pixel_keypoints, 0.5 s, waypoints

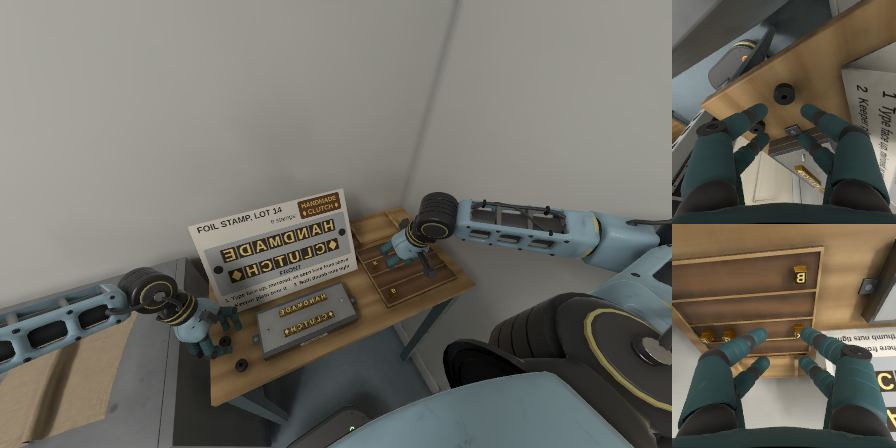R 166 91 609, -10 48 87, -95 22 -23, 34, tips 18 -25 131, 19 25 131, -19 25 131, -19 -25 131. L -260 267 529, 29 70 65, 13 -70 70, 33, tips 19 25 131, 19 -24 131, -19 -24 131, -19 25 131. Base. Head -28 45. Camera 1459, 0 -71 -71

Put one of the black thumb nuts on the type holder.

R577520500569543501550553498t500500500i500500500m500500500r500500500 L358641539396658525388686541t500494500i500505500m500505500r500495500 B500500500
